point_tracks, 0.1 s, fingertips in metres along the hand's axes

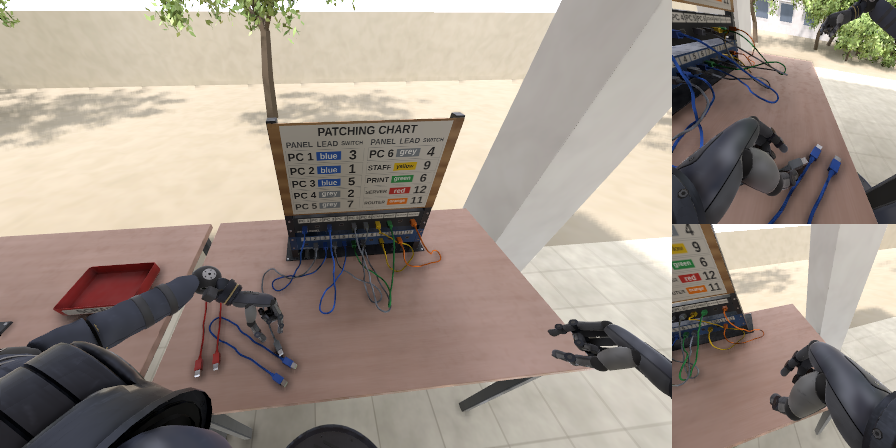R 446 238 448, -57 37 74, 47 -59 66, 17, tips 15 24 124, 15 70 125, 6 43 74, -10 40 66, -21 39 60. L -176 295 609, 33 94 3, -88 32 -34, 17, tips 15 -24 125, 15 -69 126, 7 -44 74, -9 -41 66, -21 -39 60. Base. Head 20 42. Camera 1471, 0 -74 -67
0: (655.3, 343.8, 0.360)
1: (559.8, 351.1, 0.436)
2: (556.4, 333.6, 0.460)
3 thumb: (0.015, 0.024, 0.124)
4 index: (0.015, 0.070, 0.125)
5 middle: (0.006, 0.043, 0.074)
6 ring: (-0.010, 0.040, 0.066)
7 little: (-0.021, 0.039, 0.060)
10: (255.3, 290.2, 0.606)
11: (263.3, 334.9, 0.603)
12: (276.8, 328.3, 0.615)
13 thumb: (0.015, -0.024, 0.125)
14 index: (0.015, -0.069, 0.126)
15 middle: (0.007, -0.044, 0.074)
16 ring: (-0.009, -0.041, 0.066)
17 little: (-0.021, -0.039, 0.060)
base: (0.000, 0.000, 0.000)
head: (0.348, 0.732)

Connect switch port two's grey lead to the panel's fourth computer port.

0: (655.5, 343.9, 0.359)
1: (559.9, 351.1, 0.436)
2: (556.6, 333.8, 0.460)
5 middle: (0.006, 0.044, 0.074)
10: (256.2, 291.1, 0.608)
11: (264.5, 335.5, 0.605)
12: (277.8, 328.8, 0.618)
15 middle: (0.007, -0.044, 0.073)
16 ring: (-0.010, -0.041, 0.065)
17 little: (-0.021, -0.039, 0.059)
